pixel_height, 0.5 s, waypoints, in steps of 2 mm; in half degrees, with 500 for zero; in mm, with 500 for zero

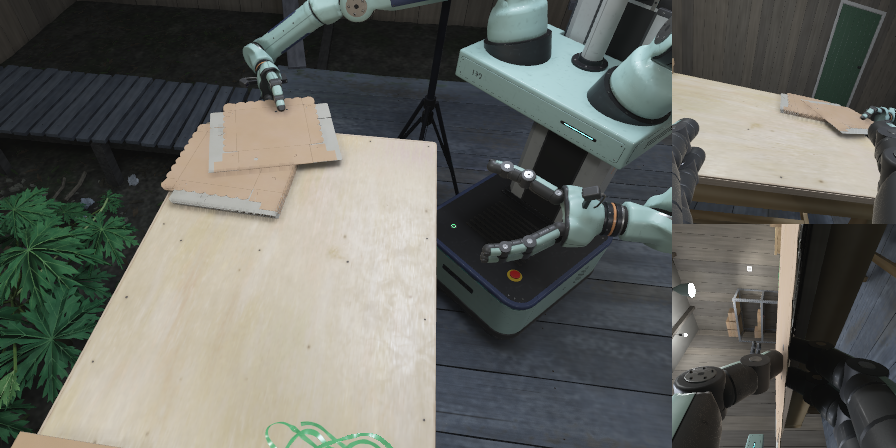R -151 760 1113, 31 5 -95, -2 100 5, 0, tips 0 -10 176, 15 8 177, -15 9 177. L 293 633 612, -97 9 22, 19 -28 94, 152, tips 0 92 177, 15 -91 178, -15 -91 178. Camera 1523, 0 74 67, 100 0 0

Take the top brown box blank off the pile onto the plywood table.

R278093405t500527484i500478489m500482491 L495208445
